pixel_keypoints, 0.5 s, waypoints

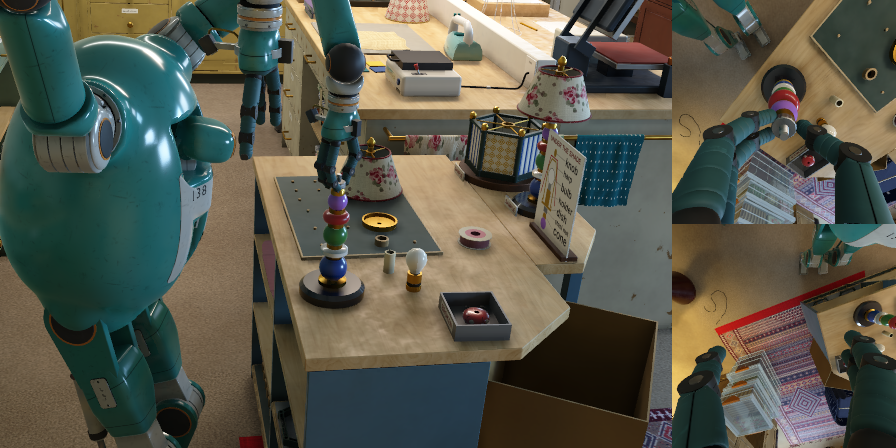R -110 -131 1221, -6 91 42, 13 -41 90, 126, tips 0 -75 146, 12 74 147, -12 74 147. L 5 -86 1701, -5 90 42, 64 -29 71, 21, tips 0 21 146, 12 -16 147, -12 -17 147. Base. Camera 1651, 6 -91 -42

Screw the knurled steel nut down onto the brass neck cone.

R423234500 L505346500505432496498435504t500467483i500523489m500525488 B500500500
